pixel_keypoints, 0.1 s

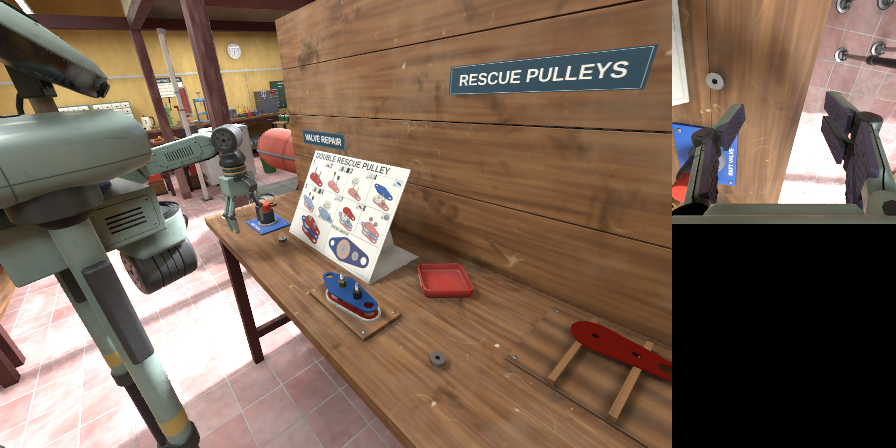R -268 -7 901, 9 90 42, -69 36 -63, 78. Base. Camera 467, -8 -90 -42

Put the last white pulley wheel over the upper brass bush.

R395433545418480542389496545 B500500500
